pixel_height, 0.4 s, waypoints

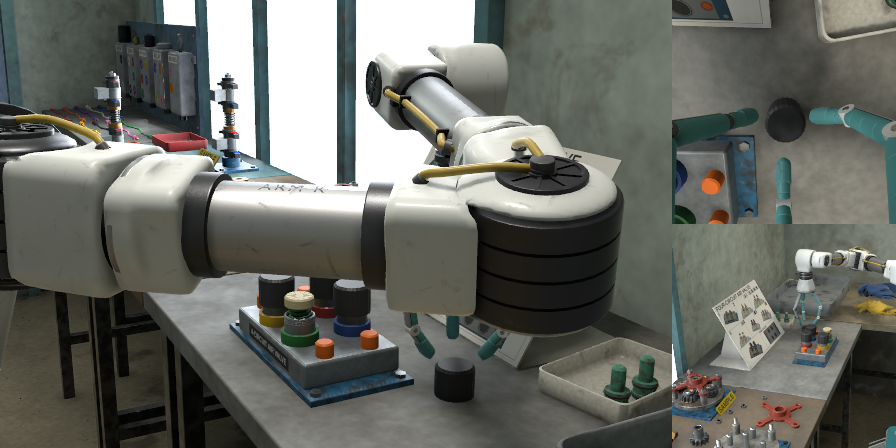R 134 370 891, 0 100 0, -5 0 -100, 56, tips 0 -35 200, 30 18 200, -30 17 200. Camera 433, 0 25 97, 100 0 0

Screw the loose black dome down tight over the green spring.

R455367031500500500499t500500500i500500500m500500500
